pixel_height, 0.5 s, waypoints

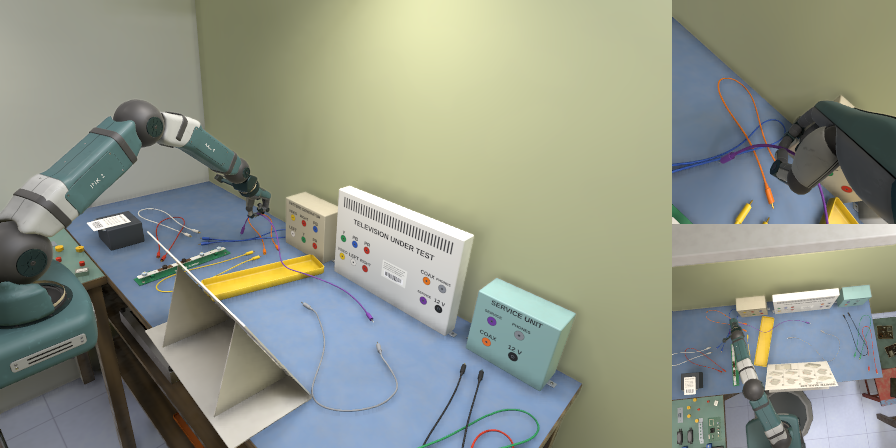R -230 608 1296, -10 99 9, 61 -1 79, 0, tips 18 38 107, 20 53 108, 6 44 66. Base. Camera 720, 2 43 90, 100 -5 0

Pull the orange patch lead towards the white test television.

R253204159497494497500t500506497i501494497m500501496 B500500500
